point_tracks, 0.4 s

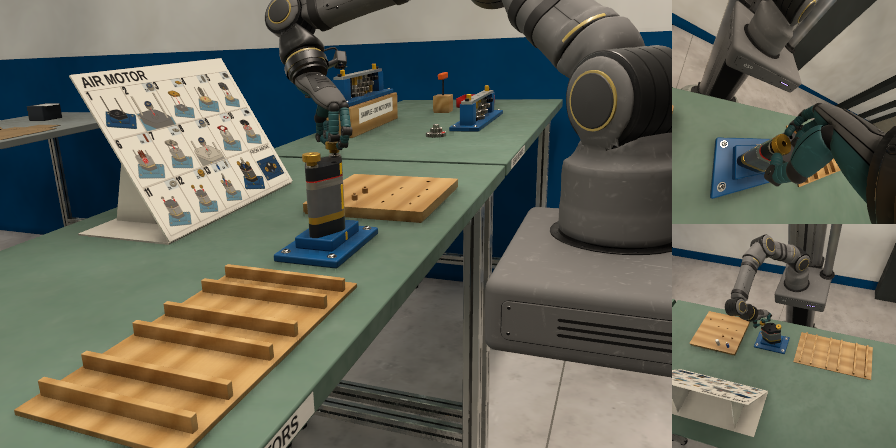R -4 -110 948, 5 96 29, 42 24 -87, 18, tips 13 18 91, 14 60 91, 6 36 62. Base. Camera 306, -5 -96 -29
0: (328.2, 65.6, 0.914)
1: (327.4, 146.9, 0.965)
2: (338.0, 150.5, 0.932)
3: (0.013, 0.018, 0.091)
4: (0.014, 0.060, 0.091)
5: (0.006, 0.036, 0.062)
base: (0.000, 0.000, 0.000)

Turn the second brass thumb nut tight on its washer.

0: (328.2, 65.7, 0.913)
1: (327.6, 147.2, 0.963)
2: (337.8, 150.5, 0.933)
3: (0.014, 0.021, 0.090)
4: (0.014, 0.058, 0.091)
5: (0.006, 0.037, 0.062)
